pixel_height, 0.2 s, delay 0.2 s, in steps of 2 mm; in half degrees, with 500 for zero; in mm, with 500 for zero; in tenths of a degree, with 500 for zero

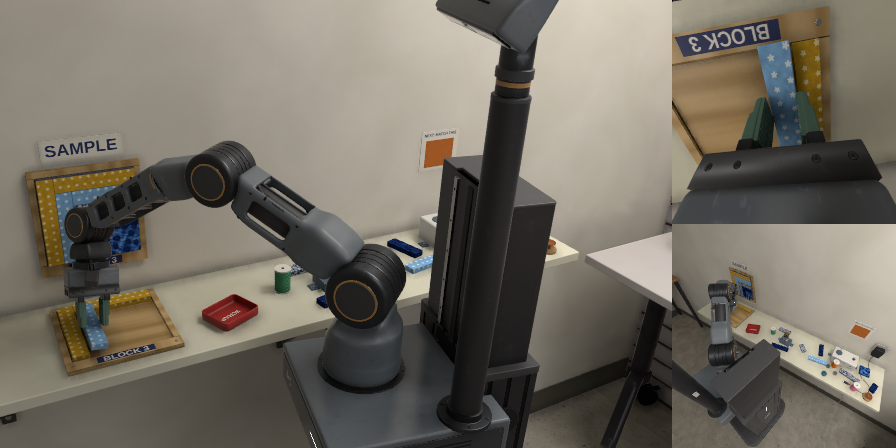R -451 766 1153, 5 93 -37, -87 -14 -48, 30. Base. Camera 1697, 2 42 91, 100 -4 0

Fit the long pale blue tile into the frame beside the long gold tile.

R092324459500500500496
